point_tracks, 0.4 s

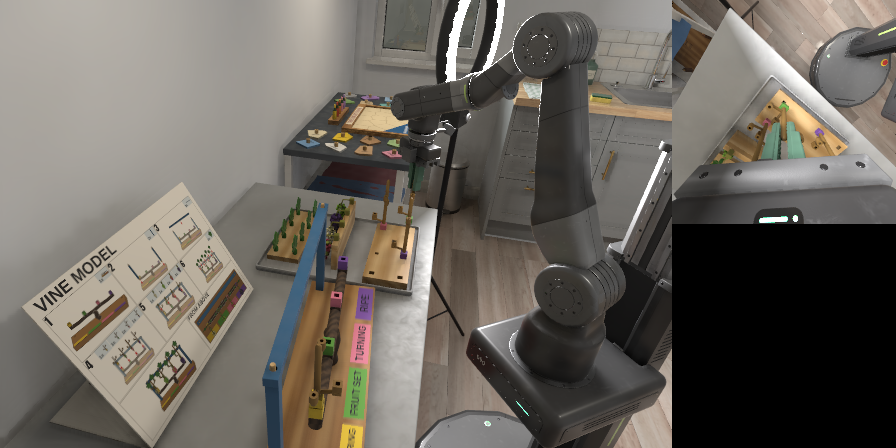R 210 -105 1200, -4 86 51, 54 45 -71, 8. Base. Camera 692, 4 -86 -51
0: (419.6, 141.4, 1.138)
1: (410.0, 181.9, 1.210)
2: (416.9, 186.0, 1.190)
base: (0.000, 0.000, 0.000)

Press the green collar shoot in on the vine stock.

0: (410.2, 124.8, 1.064)
1: (400.6, 169.9, 1.130)
2: (407.5, 172.2, 1.120)
